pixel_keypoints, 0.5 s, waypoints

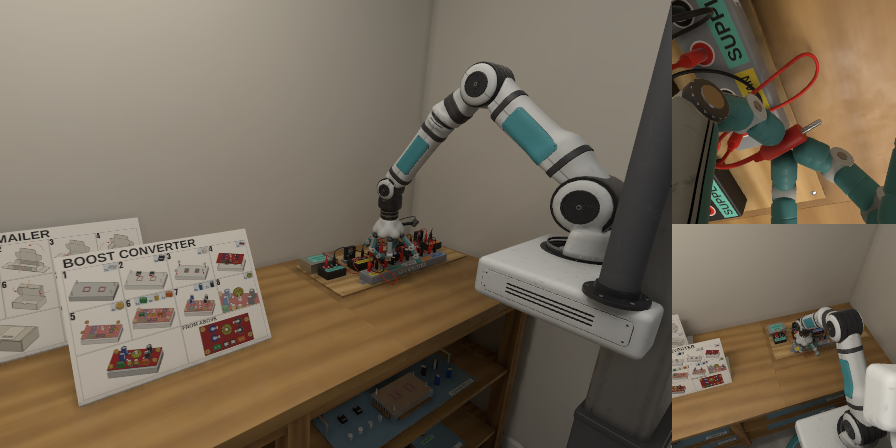R 176 115 1269, 1 92 39, -61 32 -73, 12, tips 0 -13 132, 102 -33 138, 8 11 132, -8 12 132, -102 -33 138. Base. Camera 570, 4 -96 -28

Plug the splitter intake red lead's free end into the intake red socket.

R550528522550570520547575525t500501499i501500500m499499499r500499499l500500500 B500500500
